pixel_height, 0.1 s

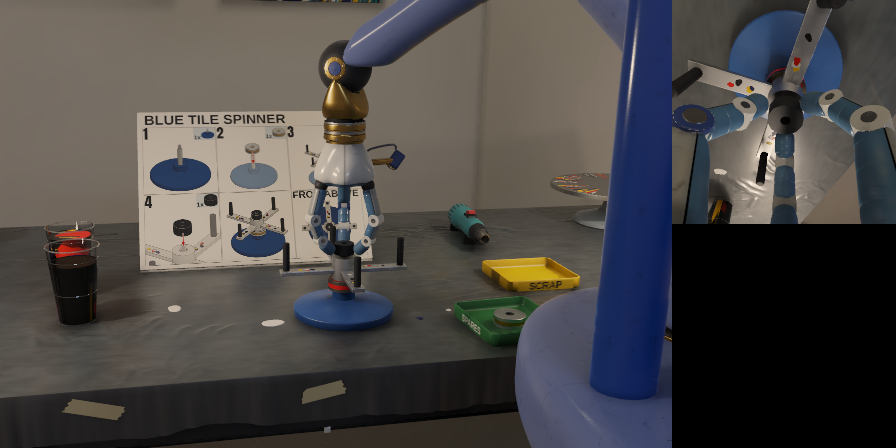R 15 284 1025, 1 100 1, 0 1 -100, 32, tips 0 -23 146, 21 12 147, -21 13 147. Base. Camera 395, 0 24 97, 100 -1 0

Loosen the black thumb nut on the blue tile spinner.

R343241112499558501505t500497500i502502499m498501499 B500500500
